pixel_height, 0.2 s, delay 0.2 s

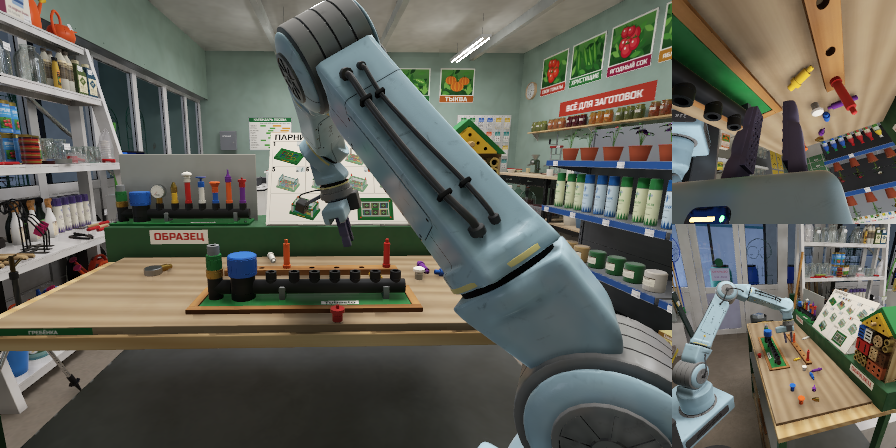R 27 166 753, 26 96 9, 19 -14 97, 22. Base. Camera 288, 0 18 98, 100 0 0

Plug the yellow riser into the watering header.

R366242101498559514500 B500500500
